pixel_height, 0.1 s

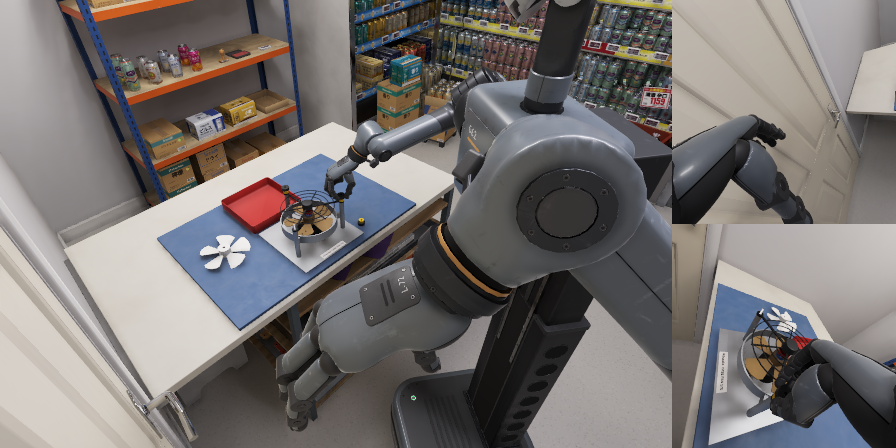R -26 783 1058, 1 100 -1, -100 1 -8, 15, tips 18 28 123, 24 58 124, 6 62 124, -13 40 59. L 8 331 188, 0 100 0, 99 0 12, 96, tips 17 13 122, 29 -106 123, 6 -107 125, -18 -107 121. Base. Camera 946, -3 65 76, 100 5 0

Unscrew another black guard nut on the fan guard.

R340194162499462500485t501517495i499490496m500492497r500501498 L362369615500500500500 B500500500
